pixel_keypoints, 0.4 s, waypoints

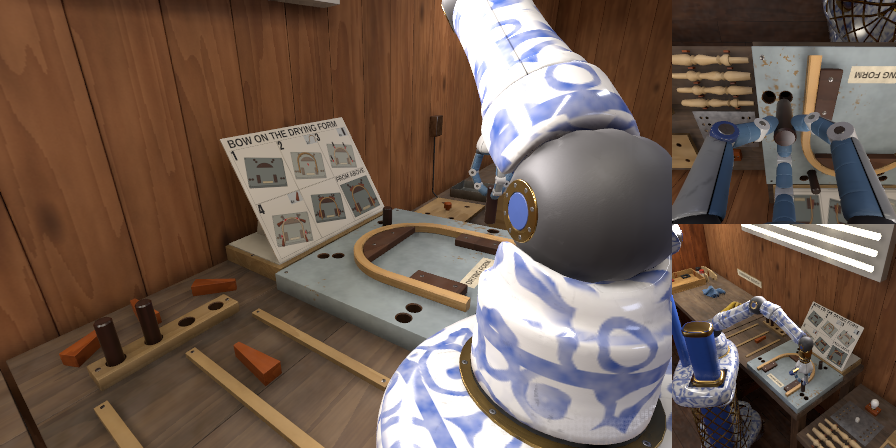R 363 -76 842, 6 93 37, -94 18 -30, 18, tips 0 -16 144, 15 9 145, -15 9 145. Base. Camera 414, -6 -93 -37

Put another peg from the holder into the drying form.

R661379505663454507648458504t500527483i466479469m535481471 B500500500
